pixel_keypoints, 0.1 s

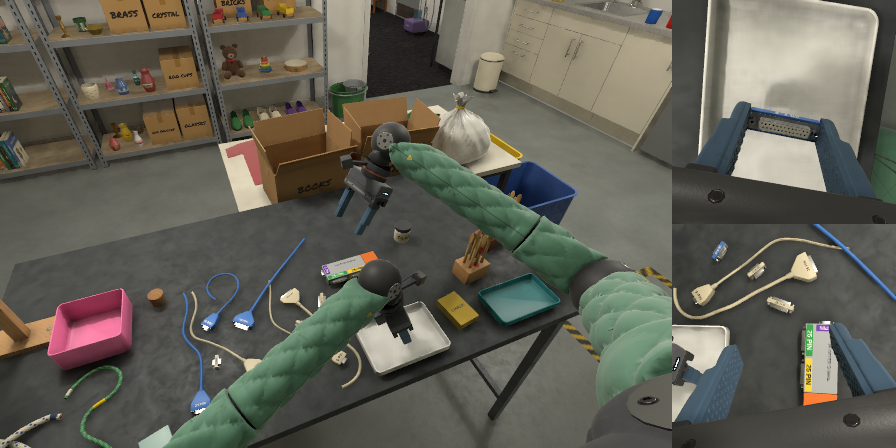R 33 -8 893, -43 84 32, -57 -53 62, 71. L 156 250 884, 33 65 69, 27 63 -73, 53. Camera 816, 0 -75 -66

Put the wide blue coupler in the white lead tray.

R535429500 L552623511569676514558643506
